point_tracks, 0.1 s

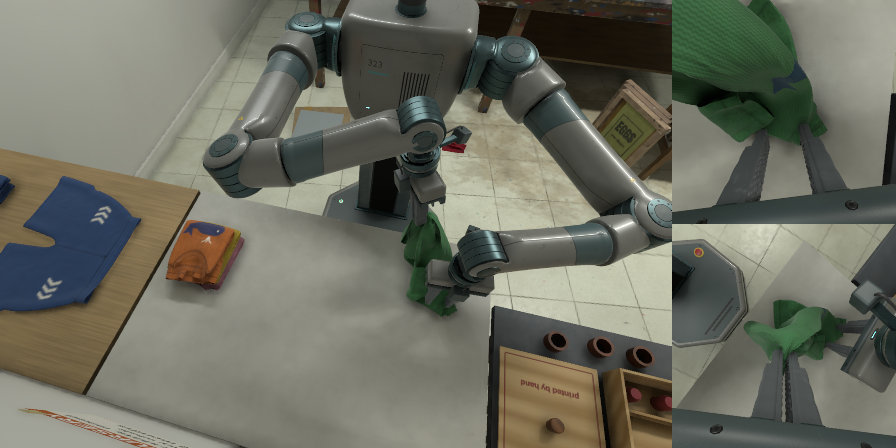R 183 -15 772, 19 55 81, 25 77 -58, 5. L 250 185 856, -5 51 86, 99 16 -4, 37. Base. Camera 875, -2 -52 -85
0: (418.5, 180.6, 0.674)
1: (416.0, 211.9, 0.779)
2: (420.3, 220.4, 0.765)
10: (454.4, 280.7, 0.753)
11: (449.3, 300.9, 0.855)
12: (425.8, 296.9, 0.857)
base: (0.000, 0.000, 0.000)

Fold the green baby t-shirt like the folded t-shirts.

0: (418.4, 180.6, 0.674)
1: (416.4, 212.7, 0.777)
2: (419.9, 219.6, 0.766)
10: (451.7, 280.8, 0.757)
11: (447.5, 300.7, 0.859)
12: (424.1, 296.9, 0.861)
